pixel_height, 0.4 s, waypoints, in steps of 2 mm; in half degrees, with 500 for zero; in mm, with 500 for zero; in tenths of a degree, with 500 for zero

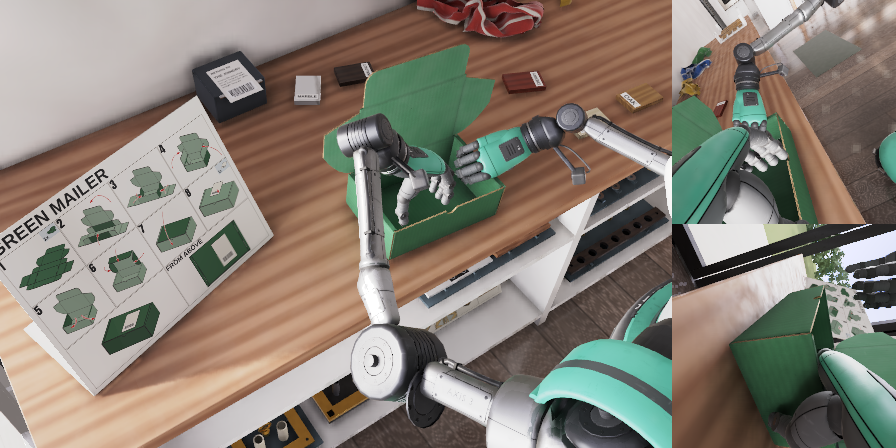R 253 1045 955, -47 79 39, -76 -14 -63, 4, tips 16 36 124, 20 55 125, 4 54 125, -12 54 121, -26 55 109. L 140 923 770, 5 99 -10, -82 -2 -58, 70, tips 15 -4 124, 21 -89 125, 4 -90 125, -12 -90 122, -28 -91 109. Base. Camera 1924, -1 78 62, 100 1 0

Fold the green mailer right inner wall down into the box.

R468174439500500500501t500499500i499500500m500501500r499501500l501500500 L423206500500500500499t500499500i500500500m500499500r500500500l500500500 B500500500
